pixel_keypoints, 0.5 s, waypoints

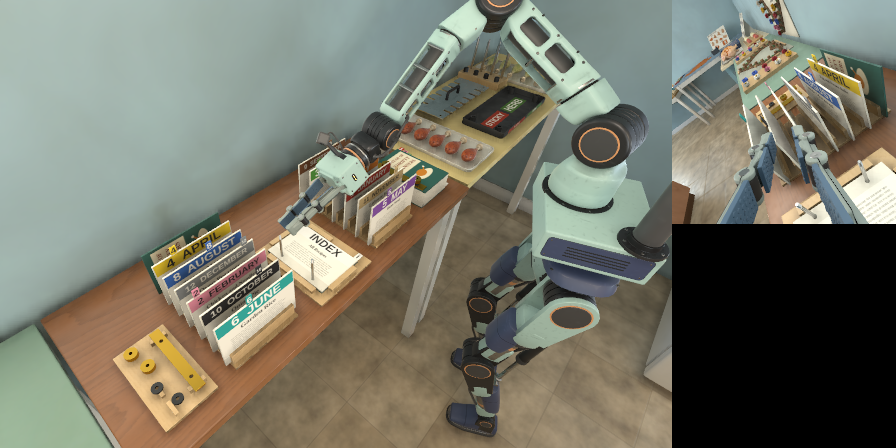R -92 -5 820, -69 71 -15, -54 -37 75, 24. Base. Camera 744, 2 -72 -69

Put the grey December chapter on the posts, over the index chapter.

R454420496430498524417483509 B500500500
